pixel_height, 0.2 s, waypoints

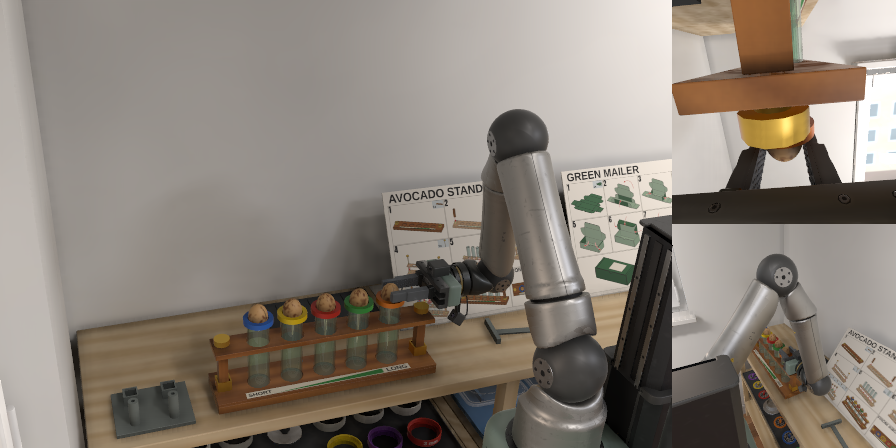R 134 805 1319, -94 1 -33, 33 0 -94, 35. Base. Camera 985, 1 45 89, 100 -3 0

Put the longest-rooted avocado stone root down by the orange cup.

R392289180500500500511 B500500500
